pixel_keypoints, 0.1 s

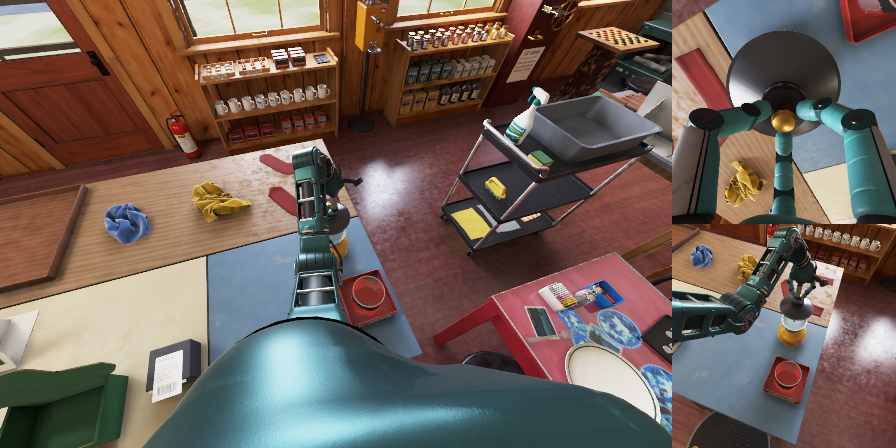R -26 -60 815, 0 58 81, -58 66 -48, 30, tips 0 -23 152, 20 12 152, -20 11 152. Camera 1710, 0 -58 -81

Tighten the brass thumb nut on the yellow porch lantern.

R490432500494462506490482494t500499500i501501500m498501500
